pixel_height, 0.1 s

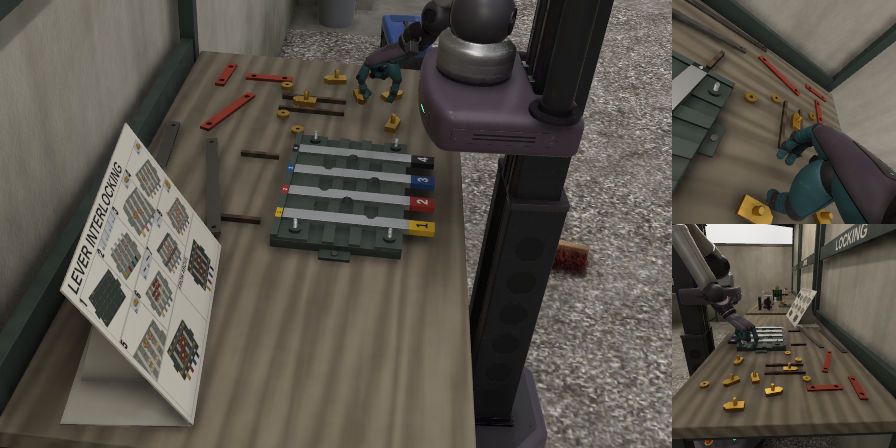R 144 866 1654, 0 100 1, -94 0 35, 40, tips 15 19 124, 24 74 125, 6 74 125, -10 40 66, -22 39 60. Base. Camera 951, 3 60 80, 100 -5 0

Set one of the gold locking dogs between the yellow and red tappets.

R393099075500501500501t500499500i500500500m500501500r500500500l500500500 B500500500
